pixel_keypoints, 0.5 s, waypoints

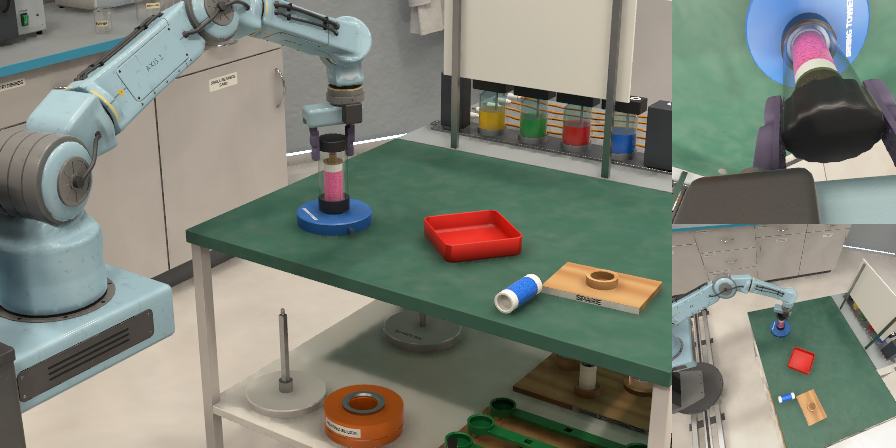R 19 -137 2041, 2 93 36, -94 15 -32, 53. Base. Camera 762, -2 -93 -37

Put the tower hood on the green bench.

R496288508500375516496391499 B500500500
